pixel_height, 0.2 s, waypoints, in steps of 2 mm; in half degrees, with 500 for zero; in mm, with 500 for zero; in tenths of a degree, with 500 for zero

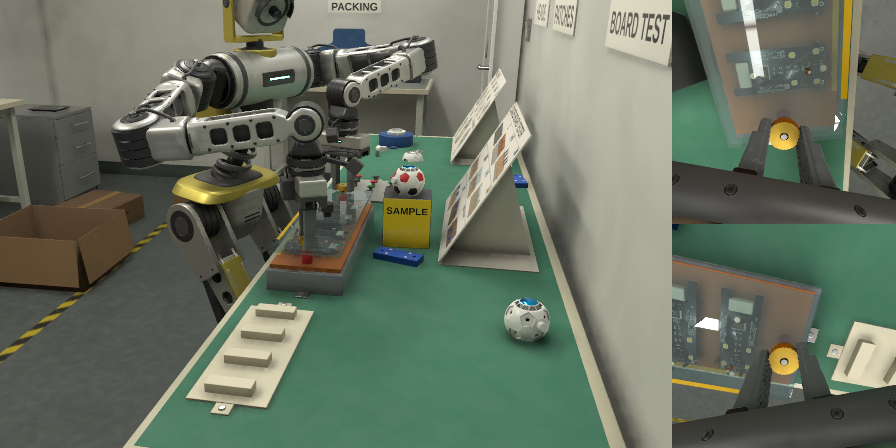R -50 397 1046, 0 100 0, 23 0 -97, 27. L 17 397 1389, 0 100 0, -86 0 51, 27. Base. Camera 1291, 0 33 94, 100 0 0

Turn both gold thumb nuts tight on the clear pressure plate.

R307237447500500500511 L342184447500500500511 B500500500
